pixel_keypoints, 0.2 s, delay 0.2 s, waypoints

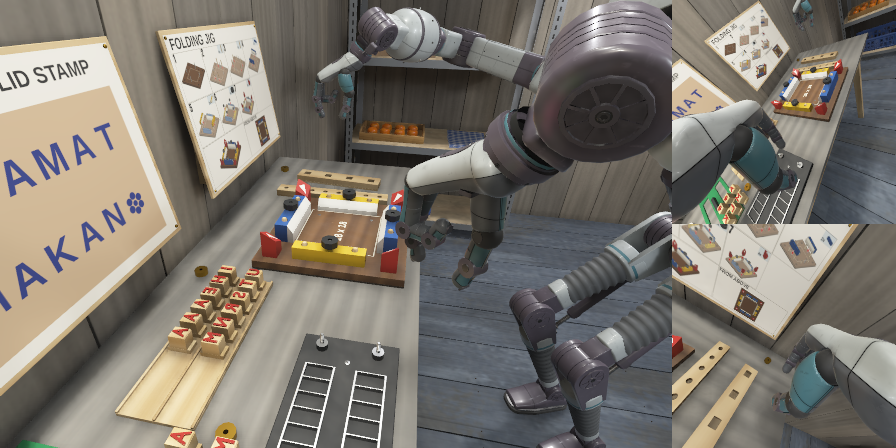R -11 -330 1142, -2 87 50, -98 -13 18, 24, tips 21 27 153, 22 89 155, 9 54 92. L 123 43 462, -2 87 50, 62 40 -67, 26, tips 22 -26 153, 22 -90 155, 9 -54 93. Camera 479, 1 -87 -50

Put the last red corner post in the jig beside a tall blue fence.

R496271510504335508488334510t500499500i500500500m500500500 L619413501618568498586540504t500501500i501499500m500500500
